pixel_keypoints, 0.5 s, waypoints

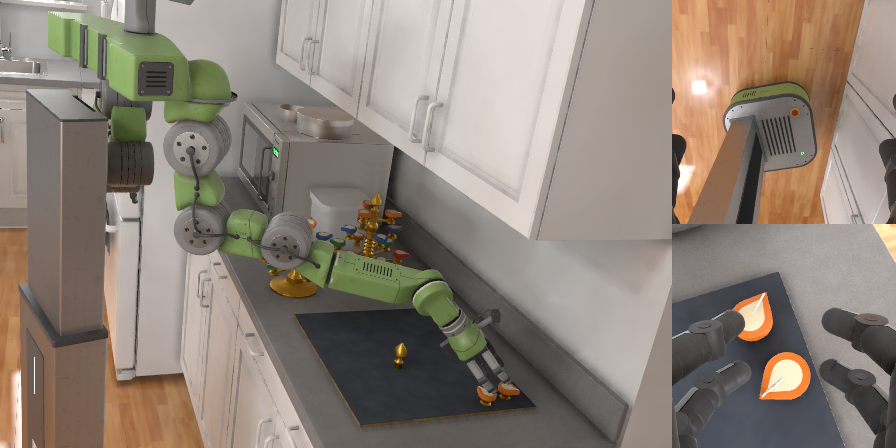R 342 323 1611, 61 73 31, 4 37 -93, 46, tips 18 -31 147, 18 31 147, -18 31 147, -18 -31 147. L -661 -77 2176, -13 93 35, 91 -2 41, 126, tips 18 74 147, 18 -74 147, -18 -74 147, -18 74 147. Base. Camera 893, 13 -93 -35

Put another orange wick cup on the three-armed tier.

R627669502655716498661739502m500500500r500500500 L273400500298459500246459500 B500500500
